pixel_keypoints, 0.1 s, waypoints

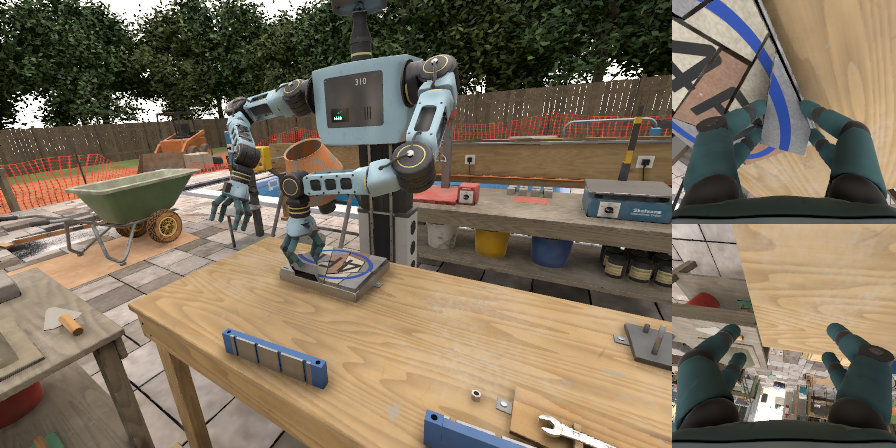R -348 -7 977, -29 96 4, 85 27 -46, 90, tips 18 -53 131, 19 53 131, -19 53 131, -19 -53 131. L -91 100 881, 6 94 34, -86 22 -45, 29, tips 19 22 129, 19 -23 130, -19 -32 131, -19 34 131. Base. Camera 458, -7 -94 -33

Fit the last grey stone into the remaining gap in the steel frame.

R402442501380489502406503498t500500500i500500500m500500500r500500500 L465496503463556507474551499t499475489i500542475m500547477r500449475 B500500500
